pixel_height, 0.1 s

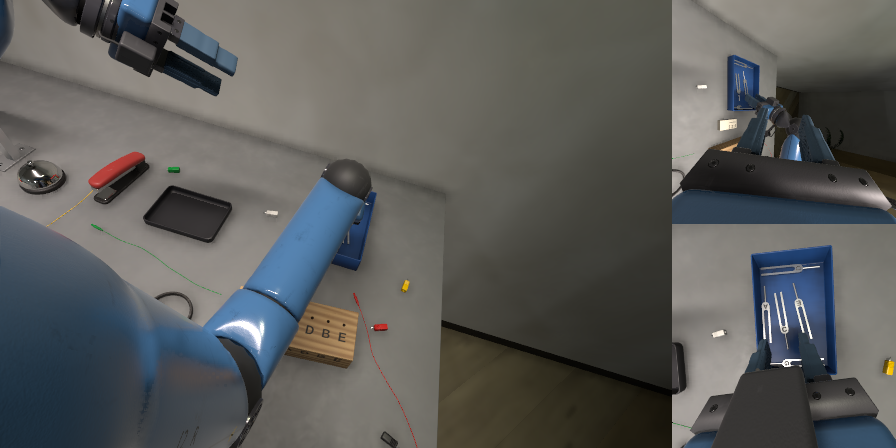R 87 538 447, 6 89 45, 99 0 -13, 41. L -124 257 451, 84 51 18, 54 -80 -27, 44. Base. Camera 634, 13 78 62, 99 -17 0

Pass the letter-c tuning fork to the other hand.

R333212089500500500486 L218073377 B500500500
